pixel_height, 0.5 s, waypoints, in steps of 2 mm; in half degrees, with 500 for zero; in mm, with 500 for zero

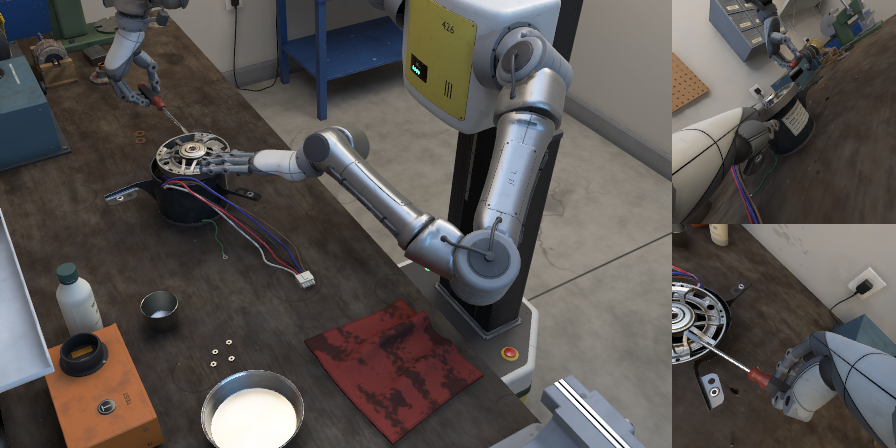R -397 772 1322, 31 92 23, -75 39 -53, 16, tips 15 31 134, 28 63 135, 6 64 135, -11 64 131. L -155 879 1113, -36 93 6, 91 36 -20, 46, tips 30 -105 101, 29 -162 95, 4 -172 100, -20 -165 93. Camera 1810, 0 65 76, 100 0 0

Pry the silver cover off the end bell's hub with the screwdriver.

R149101512501500501485t504542480i493478490m499489495r500492497 L260203456498500488483t500500500i501521521m504516518r501524525
